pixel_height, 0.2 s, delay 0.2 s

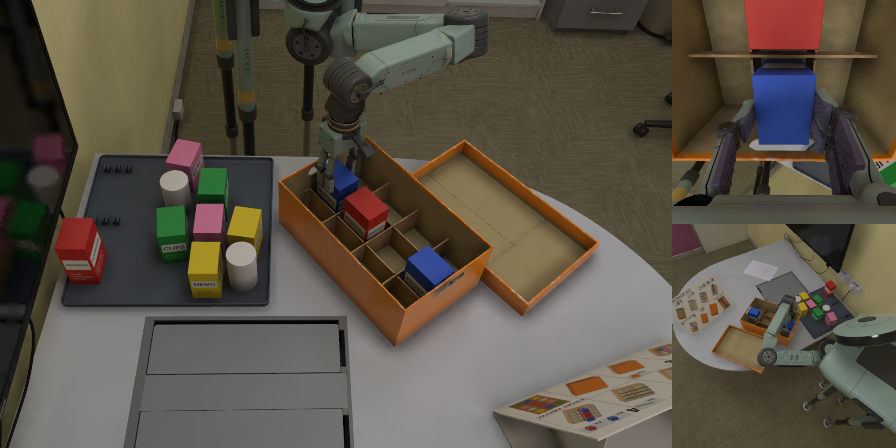R 66 967 893, 0 100 0, -78 0 -63, 55. Base. Camera 1098, 5 79 62, 100 -6 0

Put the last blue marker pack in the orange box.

R337173129500500500497 B500500500
